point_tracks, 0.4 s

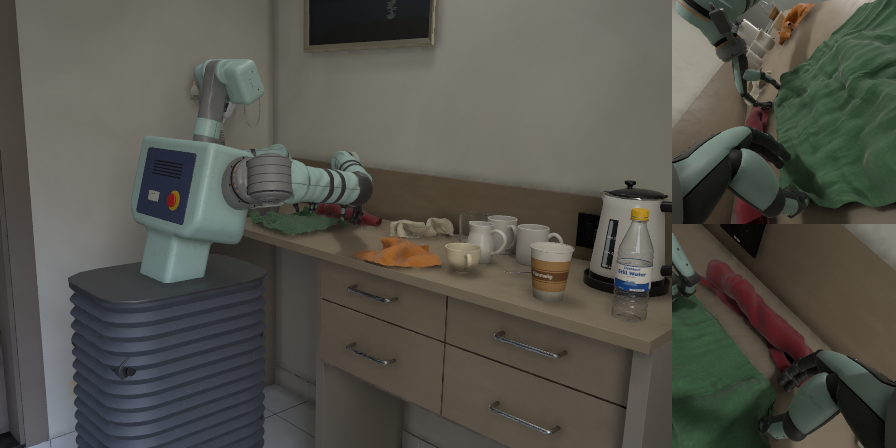R 39 -14 2069, -25 96 13, 65 7 76, 40, tips 13 13 104, 18 66 105, 4 66 105. L -109 -49 2201, 5 95 32, -88 -11 47, 41, tips 12 -12 104, 18 -66 105, 3 -66 105. Base. Camera 1259, 2 -98 -20
0: (356.6, 182.9, 2.053)
1: (341.1, 218.1, 2.046)
2: (352.9, 219.4, 2.092)
3: (0.013, 0.013, 0.104)
4: (0.018, 0.066, 0.105)
5: (0.004, 0.066, 0.105)
10: (300.9, 174.9, 2.163)
11: (295.7, 207.8, 2.216)
12: (310.8, 209.6, 2.187)
13: (0.012, -0.012, 0.104)
14: (0.018, -0.066, 0.105)
15: (0.003, -0.066, 0.105)
base: (0.000, 0.000, 0.000)

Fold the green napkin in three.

0: (360.3, 178.8, 2.034)
1: (345.8, 214.7, 2.024)
2: (356.5, 215.5, 2.074)
3: (0.012, 0.012, 0.104)
5: (0.003, 0.067, 0.105)
10: (299.6, 166.4, 2.158)
11: (294.2, 199.6, 2.210)
12: (309.4, 201.3, 2.182)
13: (0.013, -0.012, 0.104)
